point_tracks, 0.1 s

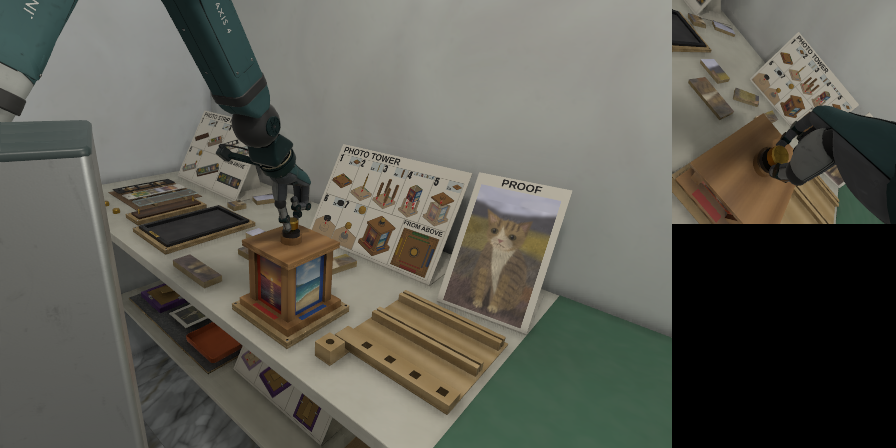R -89 -5 838, -5 93 37, 53 -29 79, 12, tips 10 27 125, 19 64 125, 7 44 70. Base. Camera 535, 5 -92 -39
0: (291.2, 161.9, 0.794)
1: (285.7, 222.9, 0.825)
2: (295.6, 218.3, 0.851)
3: (0.010, 0.027, 0.125)
4: (0.019, 0.064, 0.125)
5: (0.007, 0.044, 0.070)
base: (0.000, 0.000, 0.000)

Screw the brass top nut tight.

0: (291.6, 161.6, 0.793)
1: (287.9, 221.7, 0.830)
2: (294.1, 218.9, 0.846)
3: (0.017, 0.032, 0.123)
4: (0.016, 0.060, 0.124)
5: (0.007, 0.044, 0.069)
